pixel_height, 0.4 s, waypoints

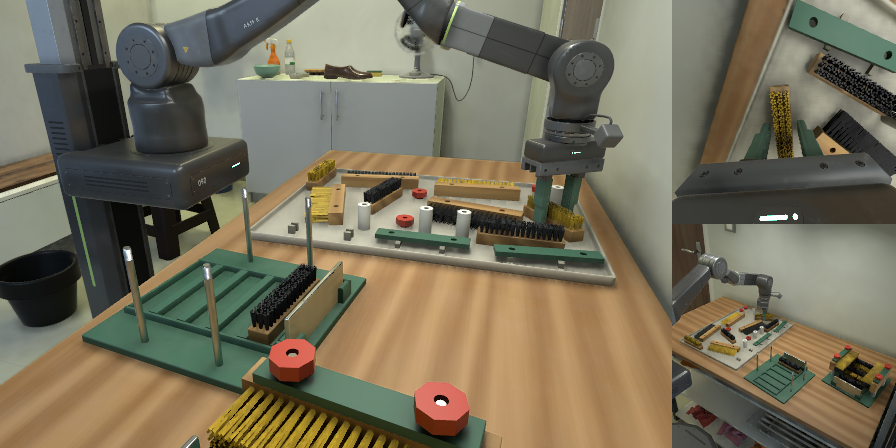R 347 273 695, 0 100 0, -97 0 -23, 37. Base. Camera 301, 0 38 92, 100 1 0

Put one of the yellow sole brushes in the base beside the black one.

R552213028500500500478
